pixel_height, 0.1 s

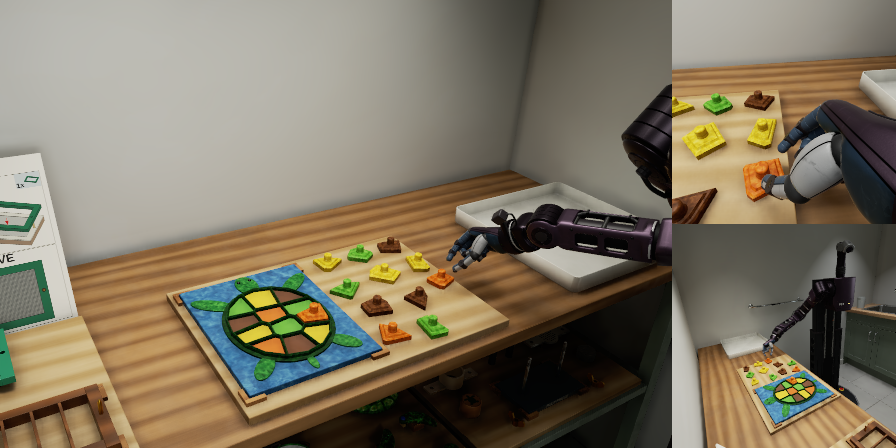R 259 615 1086, -66 75 -9, -12 1 99, 16, tips 12 20 104, 13 59 105, 5 37 62, -8 33 55, -18 33 50. Base. Camera 679, 2 45 89, 100 -4 0

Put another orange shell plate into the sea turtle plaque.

R446267049501500500496t500504500i500495500m500500500r500500500l500500500 B500500500
